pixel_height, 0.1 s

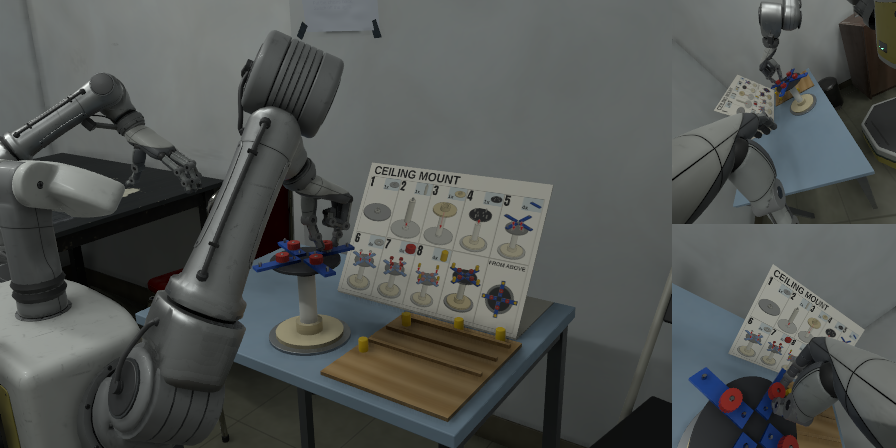R -36 425 1188, 0 100 1, 80 0 59, 6, tips 16 35 134, 16 68 135, 7 48 68, -11 46 61. L -411 376 1429, 0 100 0, -93 0 38, 104, tips 6 35 118, 25 -136 118, 7 -137 118, -12 -138 114. Base. Camera 611, -1 31 95, 100 5 0

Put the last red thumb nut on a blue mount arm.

R324240187499558499494t502516495i502485495m500500500r500500501 L158191235t500500500m500500500r500500500 B500500500
